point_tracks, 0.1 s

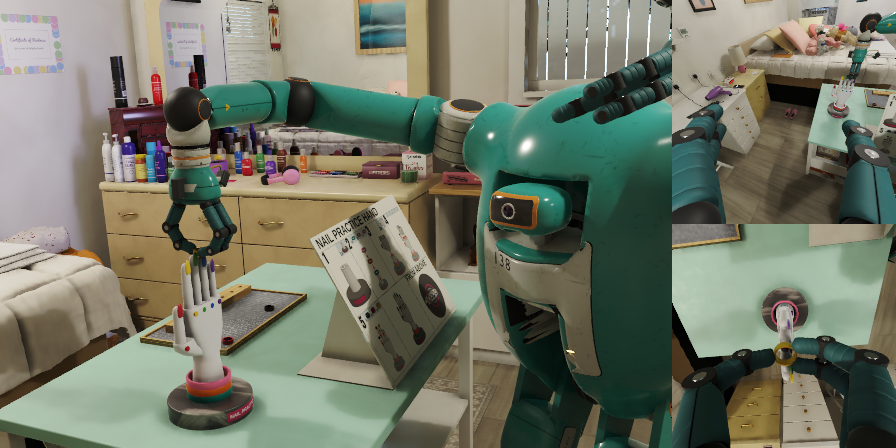R -222 51 1125, 4 97 22, 89 7 -45, 16, tips 0 -17 129, 12 16 130, -12 15 130. L 248 -117 692, -91 39 12, 9 -9 99, 126, tips 0 75 145, 12 -74 147, -12 -74 147. Base. Camera 564, -5 -97 -23
0: (192.5, 181.5, 1.098)
1: (190.1, 253.3, 1.133)
2: (207.6, 255.2, 1.117)
3: (0.000, -0.017, 0.129)
4: (0.012, 0.016, 0.130)
5: (-0.012, 0.015, 0.130)
10: (698.6, 55.7, 0.678)
11: (564.8, 111.8, 0.765)
12: (603.6, 99.6, 0.620)
13: (0.000, 0.075, 0.145)
14: (0.012, -0.074, 0.147)
15: (-0.012, -0.074, 0.147)
base: (0.000, 0.000, 0.000)

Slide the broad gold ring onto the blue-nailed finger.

0: (193.1, 192.8, 1.103)
1: (194.2, 264.4, 1.134)
2: (204.3, 265.5, 1.125)
3: (0.000, -0.015, 0.127)
4: (0.012, 0.013, 0.128)
5: (-0.012, 0.013, 0.129)
10: (698.8, 55.8, 0.678)
11: (564.9, 111.7, 0.765)
12: (603.7, 99.3, 0.620)
